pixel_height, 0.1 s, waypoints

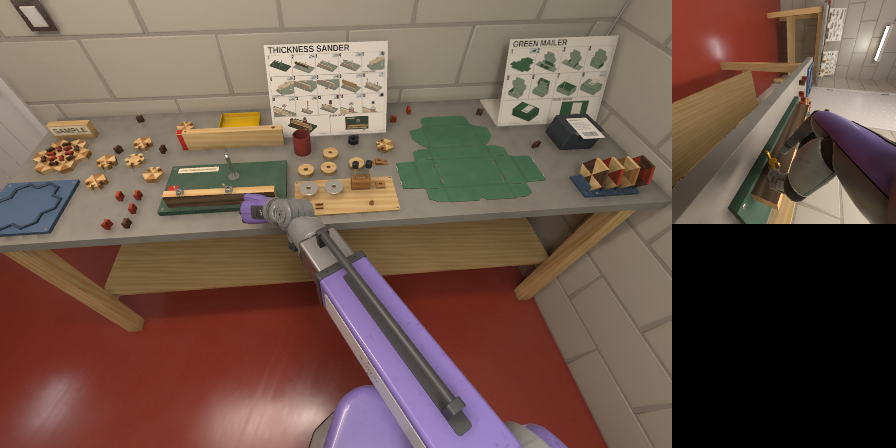R -207 664 553, -6 65 76, -100 2 -9, 11, tips 15 26 122, 15 69 123, 6 36 87, -9 32 78, -18 32 70. Base. Camera 730, 0 80 60, 100 0 0

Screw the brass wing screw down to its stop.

R262203071502501474501t500500500i500501500m500500499r499500500l501500500 B500500500
